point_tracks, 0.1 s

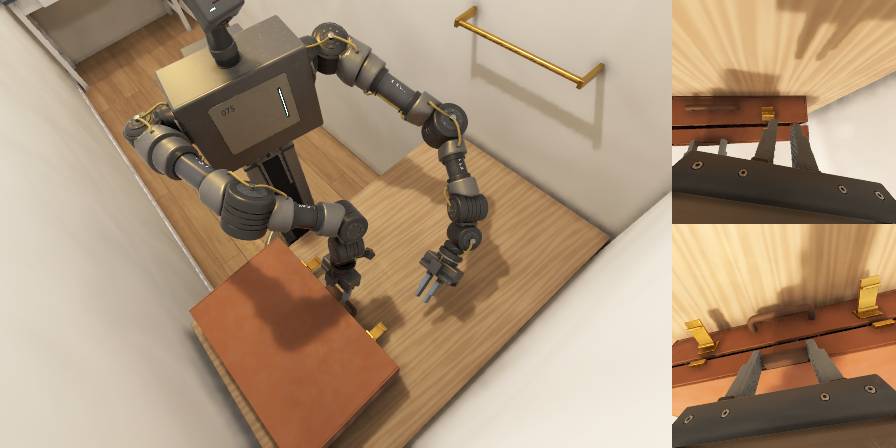R 4 192 1059, -10 66 75, 65 61 -45, 60. L 249 205 1041, -49 84 22, 58 50 -64, 19. Base. Camera 1927, -14 -48 -87
0: (341.0, 265.3, 0.969)
1: (327.4, 279.3, 1.076)
2: (345.4, 298.3, 1.041)
10: (445.1, 260.2, 1.015)
11: (426.8, 298.9, 1.028)
12: (416.8, 290.3, 1.053)
base: (0.000, 0.000, 0.000)

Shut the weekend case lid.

0: (341.5, 266.6, 0.972)
1: (328.8, 281.0, 1.078)
2: (345.4, 298.6, 1.045)
10: (445.1, 260.3, 1.015)
11: (426.8, 299.0, 1.028)
12: (416.8, 290.4, 1.053)
